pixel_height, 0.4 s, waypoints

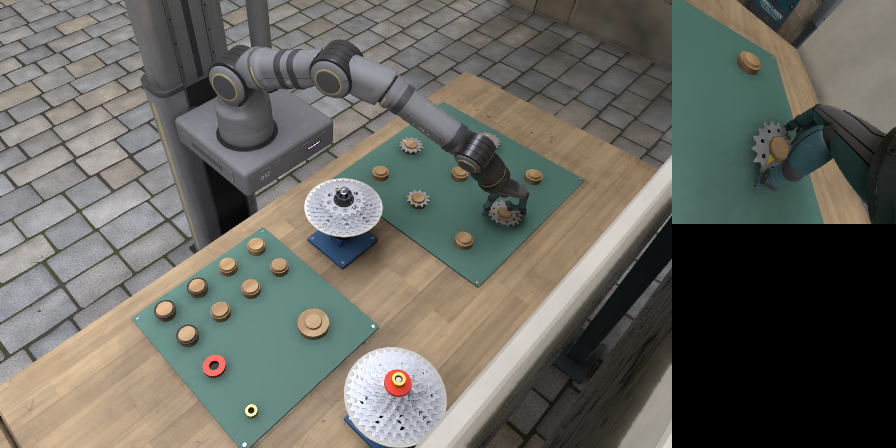R 385 873 773, 2 100 0, 100 -2 0, 50, tips 13 -3 104, 13 82 106, 5 37 63. Base. Camera 892, 1 77 64, 100 -1 0

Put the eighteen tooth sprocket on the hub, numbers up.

R504211018500500500484t500505501i500498501m500500497 B500500500
